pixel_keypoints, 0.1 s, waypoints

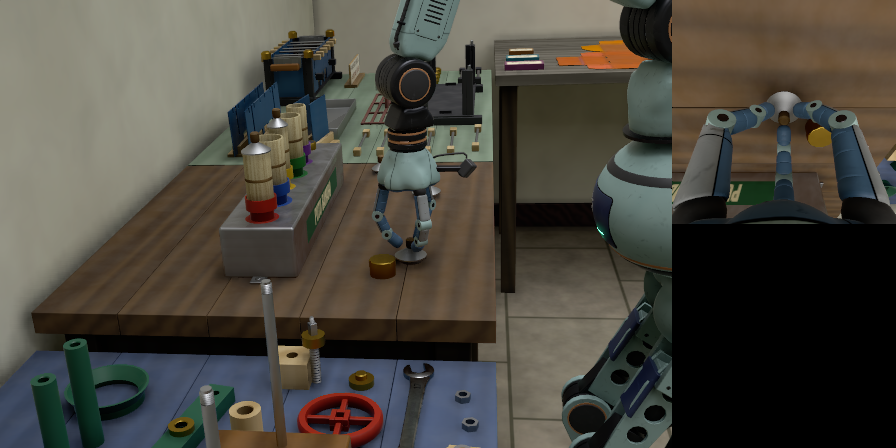R 118 23 1380, 6 93 35, -63 31 -71, 25, tips 0 -21 146, 18 10 146, -18 10 146. Base. Camera 1352, -6 -93 -35

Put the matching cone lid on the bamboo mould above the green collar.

R571412499580513499566526501t500502500i498499500m502499500 B500500500
